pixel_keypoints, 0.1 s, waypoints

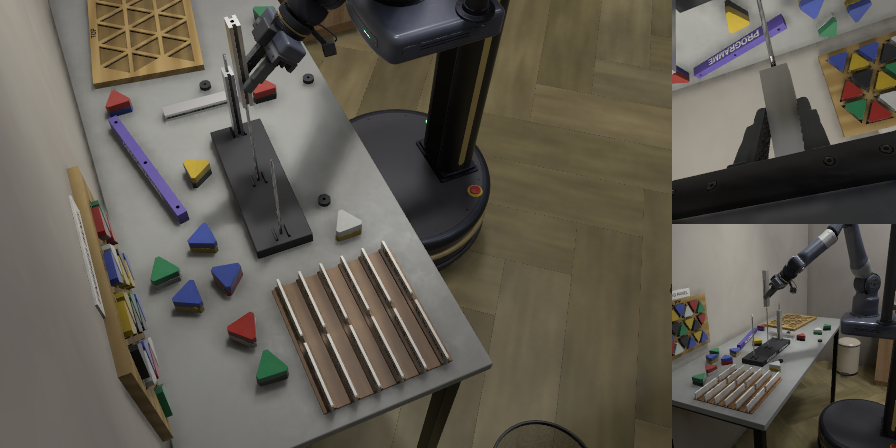R -162 -263 1227, -65 63 43, 37 76 -54, 30. Base. Camera 1167, -1 -57 -82

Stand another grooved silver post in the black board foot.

R452215506409282500412294513 B500499500
